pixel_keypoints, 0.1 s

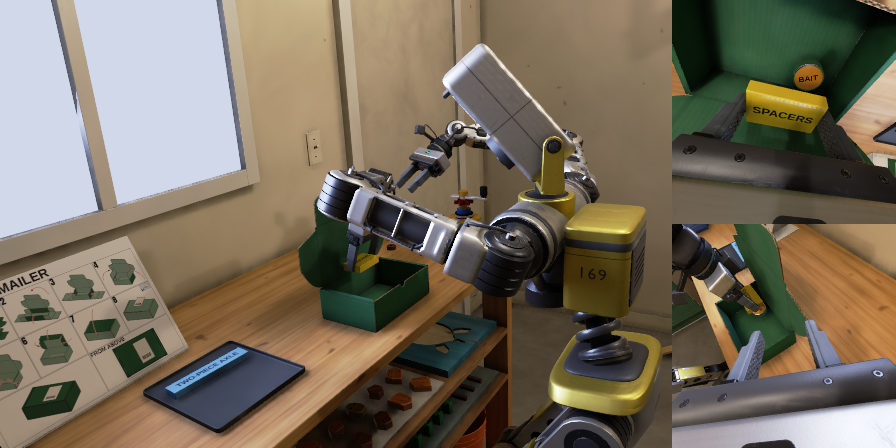R 191 -105 1536, -69 71 -16, -46 -25 85, 50. L 65 88 1404, -15 88 45, -60 28 -75, 84. Base. Camera 622, -10 -95 -29

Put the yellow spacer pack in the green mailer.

R597396500576445500561437500 L540488533521559535542540529 B500500500
